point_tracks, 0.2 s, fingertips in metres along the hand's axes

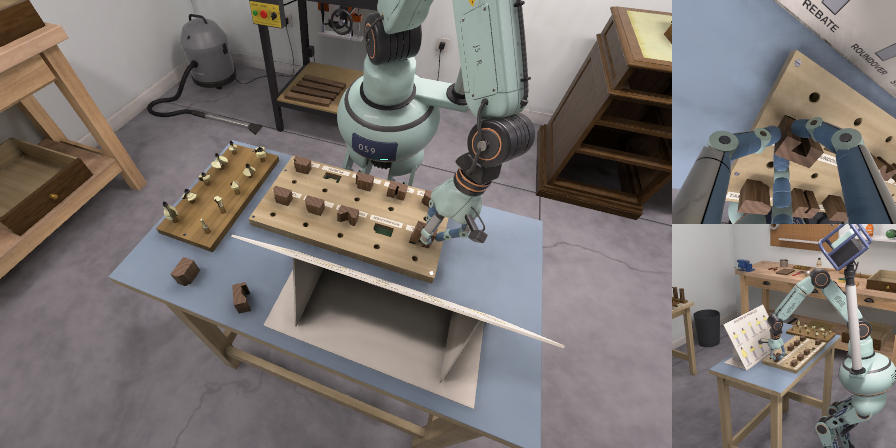R 209 21 707, -19 61 77, -91 -40 9, 19, tips 0 -12 144, 19 7 146, -19 7 146. Base. Camera 612, -1 -61 -79
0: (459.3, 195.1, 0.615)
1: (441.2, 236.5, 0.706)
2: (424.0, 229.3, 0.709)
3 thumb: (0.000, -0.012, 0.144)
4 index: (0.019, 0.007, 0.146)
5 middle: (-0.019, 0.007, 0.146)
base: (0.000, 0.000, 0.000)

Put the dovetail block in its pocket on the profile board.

0: (458.0, 198.6, 0.612)
1: (437.4, 236.8, 0.706)
2: (426.6, 232.3, 0.708)
3 thumb: (0.000, -0.013, 0.144)
4 index: (0.011, 0.006, 0.143)
5 middle: (-0.011, 0.006, 0.143)
